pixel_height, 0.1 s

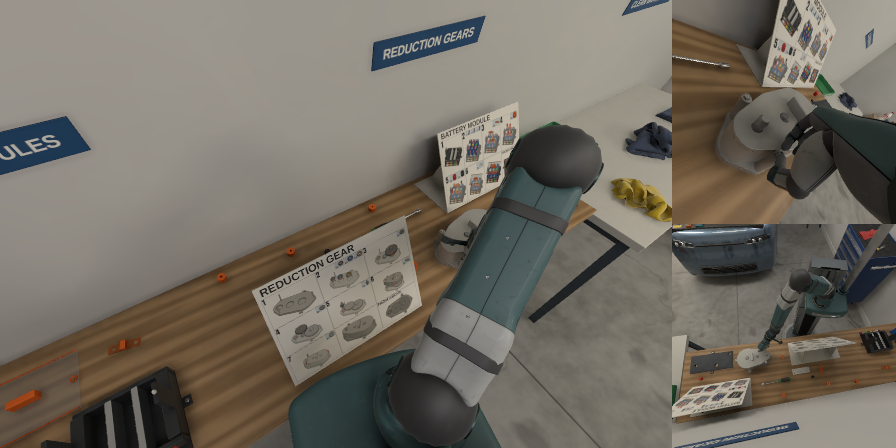R 407 778 534, 1 100 2, 55 -2 83, 3, tips 20 33 105, 19 59 108, 7 44 72. Base. Head -17 50. Camera 853, 0 76 64, 100 0 0

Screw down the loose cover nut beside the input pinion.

R466253075500500500499t490501500i508498500m500500500 B500500500
